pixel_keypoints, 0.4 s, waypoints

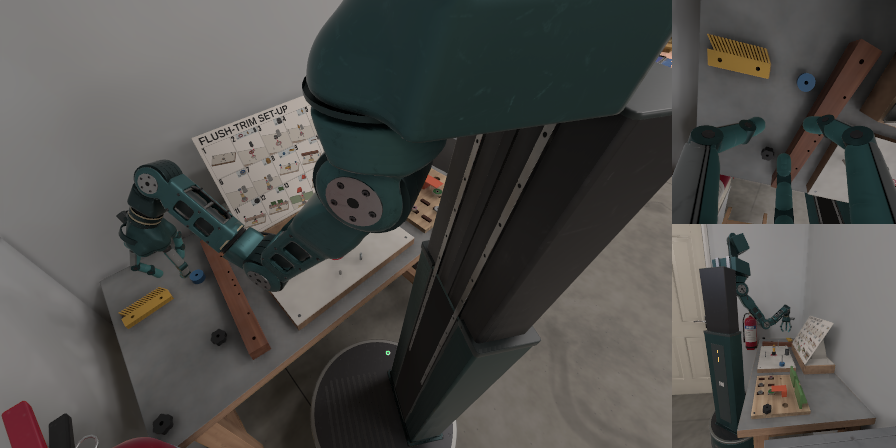R -384 100 725, 5 69 72, 89 -36 28, 52, tips 0 -34 152, 30 17 152, -30 17 152. Base. Camera 709, -5 -69 -72

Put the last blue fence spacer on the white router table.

R338525674345575655368559653t500500500i500500500m500500500 B500500500
